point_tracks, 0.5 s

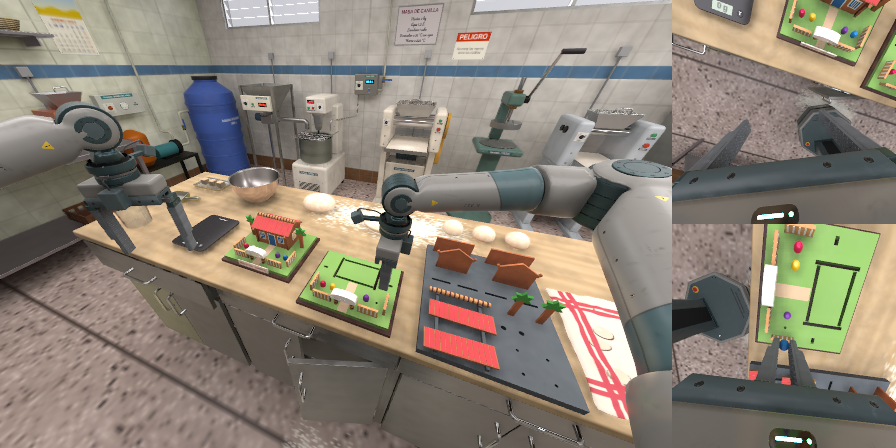R 130 154 597, 1 82 57, 37 -53 76, 18. L -410 50 521, 0 82 57, 100 -5 7, 128. Base. Camera 593, 0 -82 -58
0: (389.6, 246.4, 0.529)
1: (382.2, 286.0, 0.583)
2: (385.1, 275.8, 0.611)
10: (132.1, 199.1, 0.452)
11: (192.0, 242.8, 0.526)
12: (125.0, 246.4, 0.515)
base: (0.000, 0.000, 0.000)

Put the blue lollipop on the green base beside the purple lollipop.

0: (381.8, 264.5, 0.569)
1: (375.4, 299.0, 0.626)
2: (378.0, 290.4, 0.650)
10: (132.2, 199.1, 0.452)
11: (192.1, 242.7, 0.526)
12: (125.1, 246.3, 0.515)
